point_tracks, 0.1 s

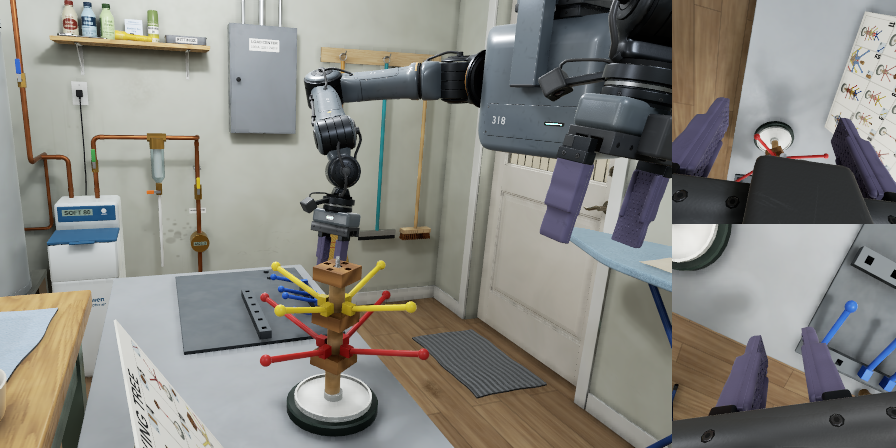R -13 93 1101, -13 99 9, -82 -16 55, 32. L 252 6 492, -19 95 25, -90 -6 -44, 94. Base. Camera 550, 4 -97 -24
0: (336.2, 211.1, 1.090)
1: (338.8, 268.1, 1.086)
2: (319.3, 263.2, 1.115)
10: (635.1, 104.8, 0.462)
11: (552.5, 225.5, 0.467)
12: (631.3, 232.1, 0.517)
base: (0.000, 0.000, 0.000)

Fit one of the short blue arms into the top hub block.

0: (336.6, 220.9, 1.122)
1: (339.9, 275.8, 1.126)
2: (325.6, 269.4, 1.166)
10: (634.8, 105.0, 0.463)
11: (552.2, 225.6, 0.468)
12: (631.0, 232.2, 0.518)
